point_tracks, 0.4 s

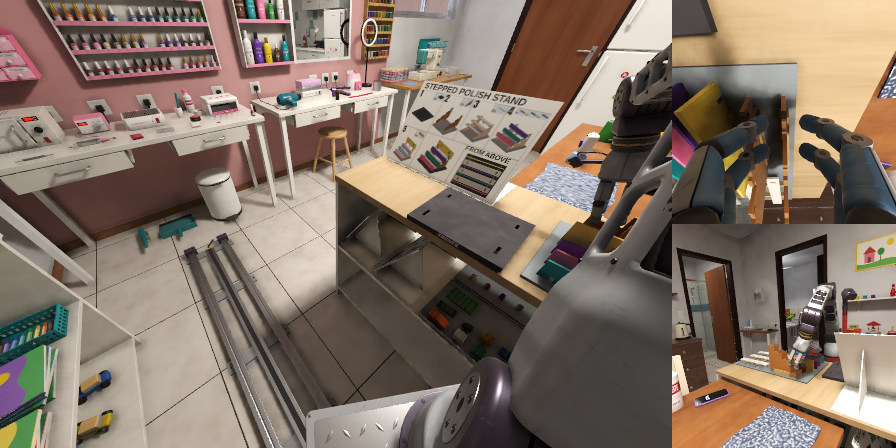R 647 -24 528, 21 88 42, 78 -41 47, 34, tips 18 -25 147, 18 25 146, -18 25 146, -18 -25 146. Base. Camera 407, 0 -75 -66
0: (626.1, 161.9, 0.478)
1: (606.9, 217.2, 0.516)
2: (611.5, 208.4, 0.541)
3: (0.018, -0.025, 0.147)
4: (0.018, 0.025, 0.146)
5: (-0.018, 0.025, 0.146)
6: (-0.018, -0.025, 0.146)
base: (0.000, 0.000, 0.000)

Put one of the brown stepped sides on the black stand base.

0: (616.1, 175.9, 0.497)
1: (599.1, 227.0, 0.538)
2: (602.7, 220.4, 0.556)
3: (0.018, -0.017, 0.147)
4: (0.018, 0.017, 0.146)
5: (-0.018, 0.017, 0.146)
6: (-0.018, -0.017, 0.146)
